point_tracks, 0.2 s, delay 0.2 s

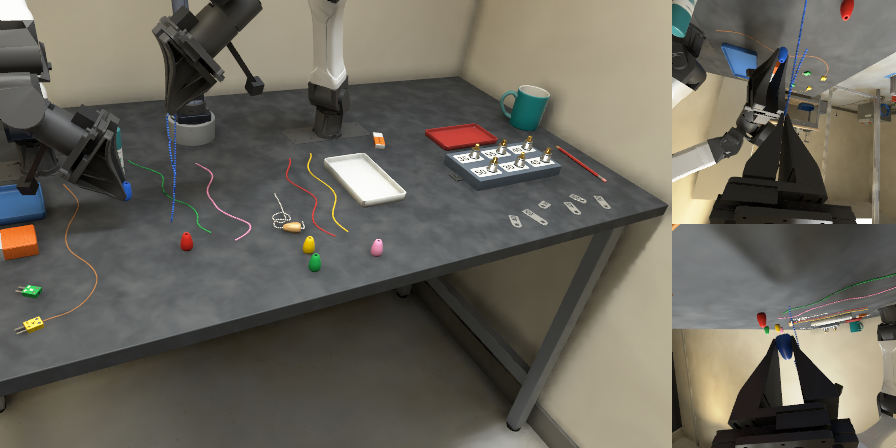R -340 -51 896, 76 48 45, -11 -58 81, 19. L -242 -174 849, -71 70 -1, 54 54 -65, 3. Camera 582, 12 -81 -57
0: (43.7, 149.5, 0.842)
1: (116.3, 197.1, 0.880)
2: (121.2, 184.0, 0.911)
10: (229.8, 49.7, 0.849)
11: (175.3, 109.4, 0.841)
12: (169.9, 103.2, 0.856)

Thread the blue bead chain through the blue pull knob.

0: (57.6, 152.1, 0.858)
1: (128.8, 197.9, 0.893)
2: (133.7, 185.1, 0.923)
10: (214.7, 55.0, 0.846)
11: (159.9, 115.1, 0.838)
12: (154.8, 108.8, 0.853)
